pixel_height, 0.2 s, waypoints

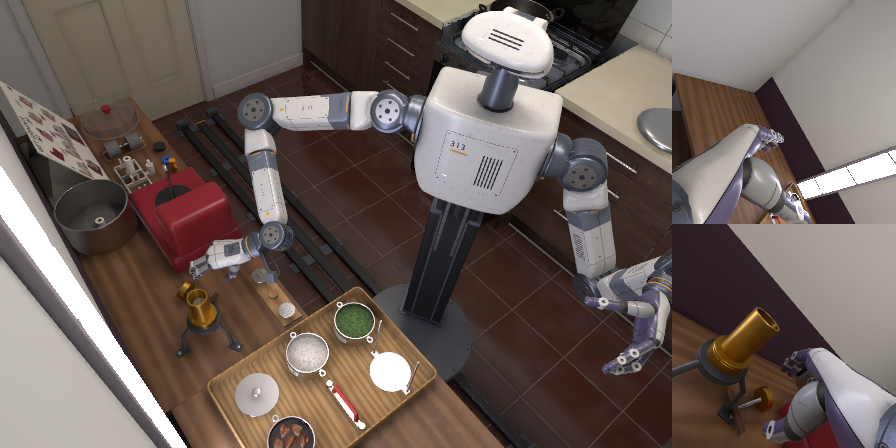R -281 1127 732, -44 90 4, -88 -42 -24, 73, tips 15 3 124, 24 91 125, 6 91 125, -10 40 66, -21 40 59. L 509 809 422, -99 13 -9, -11 -21 97, 96, tips 15 12 123, 21 -106 124, 4 -106 125, -13 -107 122, -28 -104 102. Base. Camera 1270, 3 77 63, 100 -4 0

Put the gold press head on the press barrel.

R207277113518469512501t500500500m500500500r500500500l500500500 L601332461 B500500500
